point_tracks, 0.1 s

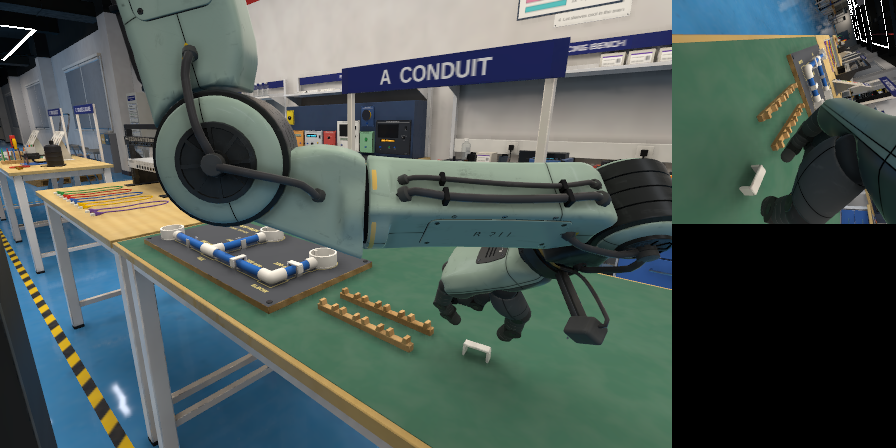R 203 141 529, 26 71 65, -83 -18 53, 31, tips 19 22 148, 20 91 150, 7 53 89, -13 48 79. Camera 337, -1 -96 -27
0: (476.4, 268.7, 0.451)
1: (496.4, 328.2, 0.515)
2: (459.7, 316.6, 0.542)
3: (0.019, 0.022, 0.148)
4: (0.020, 0.091, 0.150)
5: (0.007, 0.053, 0.089)
6: (-0.013, 0.048, 0.079)

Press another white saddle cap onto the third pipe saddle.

0: (475.9, 271.9, 0.452)
1: (496.0, 331.0, 0.516)
2: (459.7, 319.5, 0.543)
3: (0.020, 0.022, 0.148)
4: (0.020, 0.090, 0.150)
